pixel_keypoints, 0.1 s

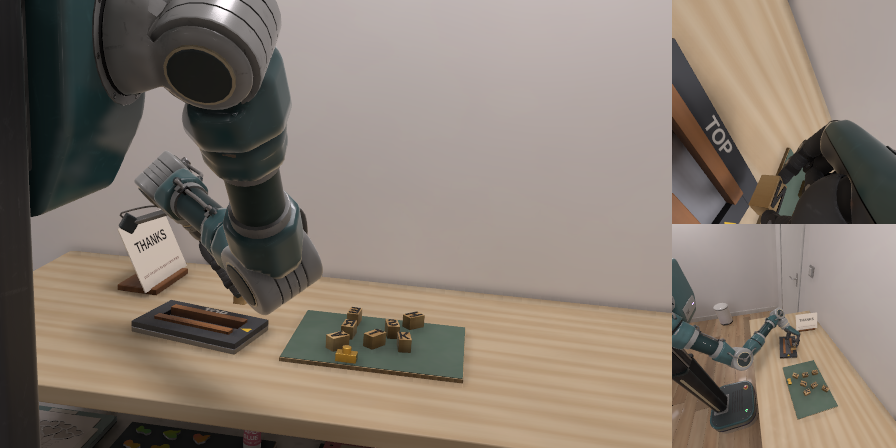R -156 103 1305, 45 90 -1, 27 -13 95, 16, tips 15 25 124, 15 67 125, 7 45 63, -10 42 56, -22 42 51. Base. Camera 1363, 5 -97 -25

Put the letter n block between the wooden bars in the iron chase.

R346492505373593505379589493t500510497i501489497m500500500r500500500l500500500 B500500500
